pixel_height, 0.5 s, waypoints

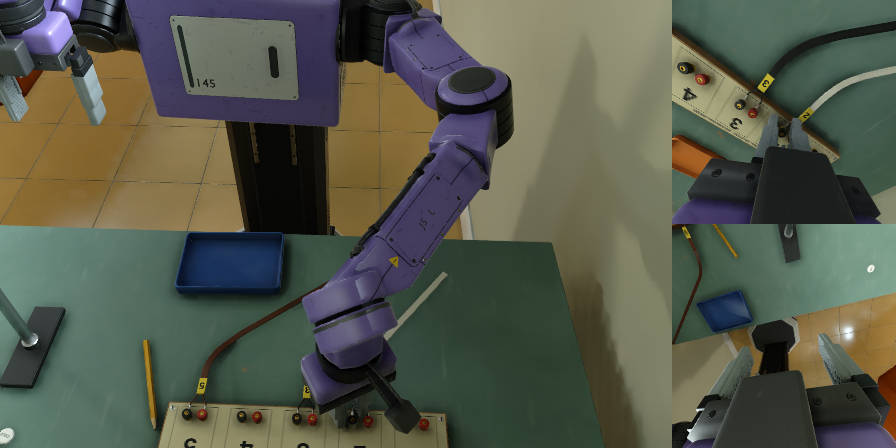R -357 452 611, 0 100 0, -99 0 10, 94. L 10 685 320, 0 100 0, 90 0 44, 19. Base. Camera 722, -1 74 67, 100 1 0

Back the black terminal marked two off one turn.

R055109270 L345409036500476500481 B500500500
